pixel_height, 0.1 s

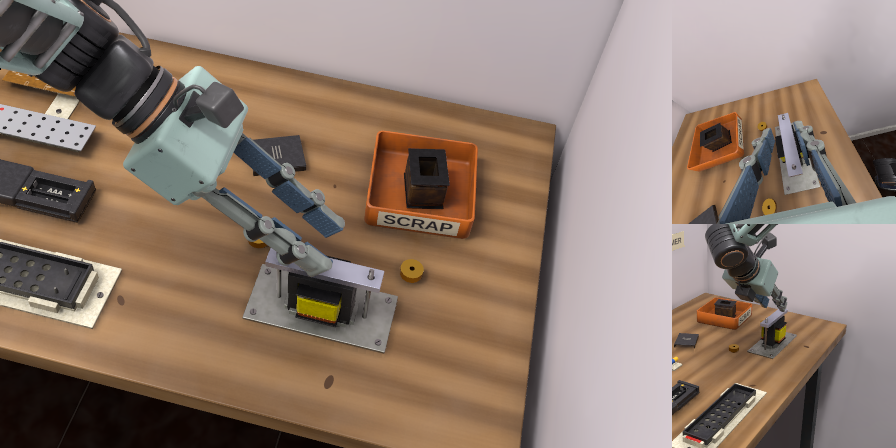R 13 609 454, 73 65 -19, -24 -1 -97, 36. Camera 727, 4 79 61, 100 -6 0

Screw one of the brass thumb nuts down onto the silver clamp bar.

R301212130506504521508
